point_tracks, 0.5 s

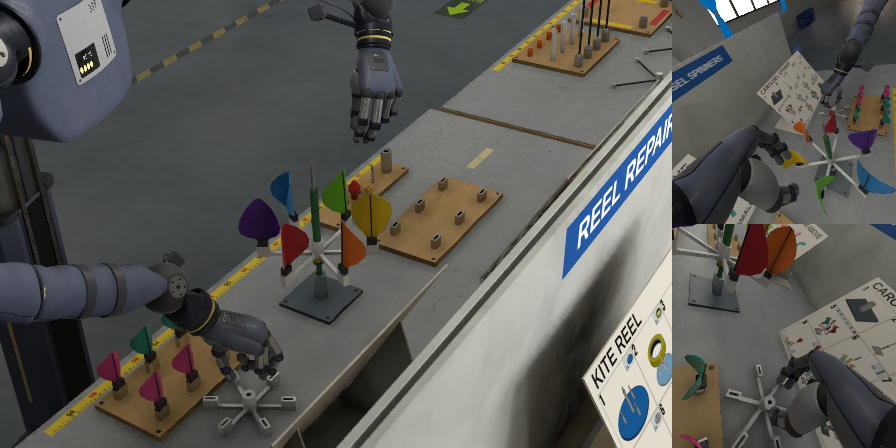R -138 229 1599, 4 83 56, 98 -15 15, 33, tips 15 23 124, 24 70 125, 6 70 125, -10 40 66, -21 39 59. L 39 -162 1762, -19 86 48, -25 -51 82, 33, tips 15 -22 124, 24 -71 125, 7 -71 126, -10 -41 65, -21 -40 59. Base. Camera 1139, -5 -83 -55
0: (239.2, 310.0, 1.532)
1: (229.2, 373.2, 1.595)
2: (262.9, 367.5, 1.603)
3: (0.015, 0.023, 0.124)
4: (0.024, 0.070, 0.125)
5: (0.006, 0.070, 0.125)
6: (-0.010, 0.040, 0.066)
7: (-0.021, 0.039, 0.059)
10: (372.4, 62.5, 1.705)
11: (353.9, 121.3, 1.784)
12: (362.2, 134.9, 1.740)
13: (0.015, -0.022, 0.124)
14: (0.024, -0.071, 0.125)
15: (0.007, -0.071, 0.126)
16: (-0.010, -0.041, 0.065)
17: (-0.021, -0.040, 0.059)
base: (0.000, 0.000, 0.000)

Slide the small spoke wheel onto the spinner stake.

0: (237.7, 314.0, 1.535)
1: (228.6, 377.5, 1.598)
2: (262.4, 371.6, 1.605)
3: (0.015, 0.022, 0.124)
4: (0.024, 0.071, 0.125)
5: (0.006, 0.071, 0.125)
6: (-0.010, 0.041, 0.065)
10: (416.3, 66.5, 1.772)
11: (385.1, 121.4, 1.842)
12: (395.1, 134.6, 1.799)
15: (0.007, -0.070, 0.126)
16: (-0.010, -0.040, 0.066)
